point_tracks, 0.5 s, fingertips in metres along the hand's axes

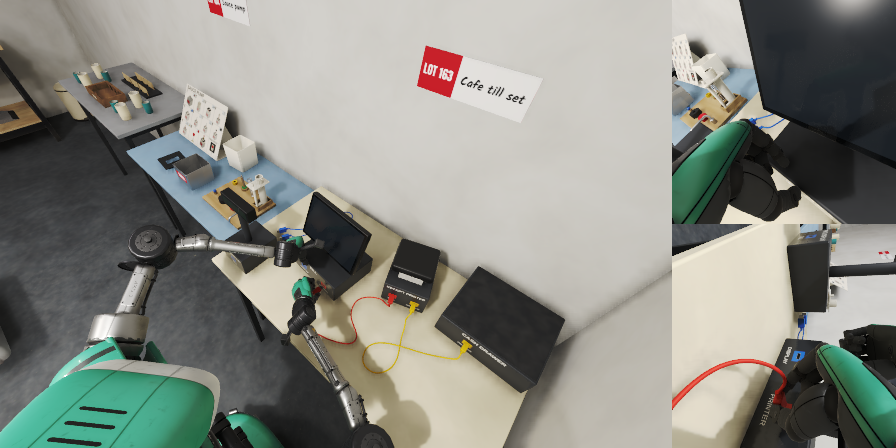R -73 233 1026, 50 10 86, -68 -56 47, 4, tips 15 33 124, 16 59 124, 7 46 63, -10 43 56, -22 41 51. L -109 119 1059, 22 60 77, 19 75 -64, 14, tips 15 -26 125, 15 -67 126, 6 -43 74, -10 -40 66, -22 -39 59. Base. Camera 963, 2 -68 -74
0: (291.7, 294.4, 0.923)
1: (315.9, 293.2, 1.021)
2: (311.4, 288.5, 1.032)
3 thumb: (0.015, 0.033, 0.124)
4 index: (0.016, 0.059, 0.124)
5 middle: (0.007, 0.046, 0.063)
6 ring: (-0.010, 0.043, 0.056)
7 little: (-0.022, 0.041, 0.051)
10: (293.1, 237.5, 0.967)
11: (304.9, 260.5, 1.049)
12: (303.7, 252.7, 1.070)
13 thumb: (0.015, -0.026, 0.125)
14 index: (0.015, -0.067, 0.126)
15 middle: (0.006, -0.043, 0.074)
16 ring: (-0.010, -0.040, 0.066)
17 little: (-0.022, -0.039, 0.059)
base: (0.000, 0.000, 0.000)

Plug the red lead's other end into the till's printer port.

0: (293.1, 292.8, 0.930)
1: (316.6, 291.5, 1.028)
2: (312.8, 287.5, 1.037)
3 thumb: (0.020, 0.065, 0.109)
4 index: (0.022, 0.030, 0.109)
5 middle: (0.007, 0.045, 0.063)
6 ring: (-0.010, 0.042, 0.057)
7 little: (-0.021, 0.041, 0.051)
10: (293.7, 239.5, 0.979)
11: (305.0, 263.2, 1.058)
12: (303.8, 254.9, 1.081)
13 thumb: (0.015, -0.027, 0.124)
14 index: (0.014, -0.072, 0.126)
17 little: (-0.021, -0.039, 0.059)
